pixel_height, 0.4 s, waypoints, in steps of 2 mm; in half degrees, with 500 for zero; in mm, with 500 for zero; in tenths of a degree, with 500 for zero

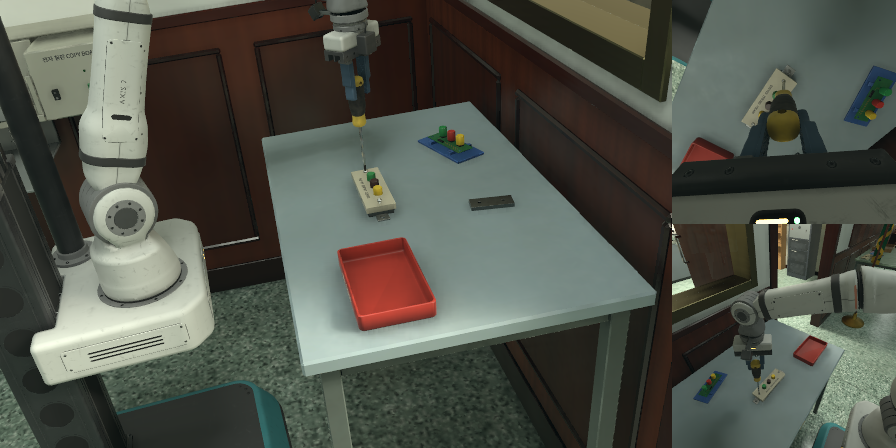R -12 451 1244, 1 100 0, 64 -1 77, 31. Base. Camera 1414, -6 51 86, 99 12 0

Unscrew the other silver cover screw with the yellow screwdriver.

R357089480499392500491
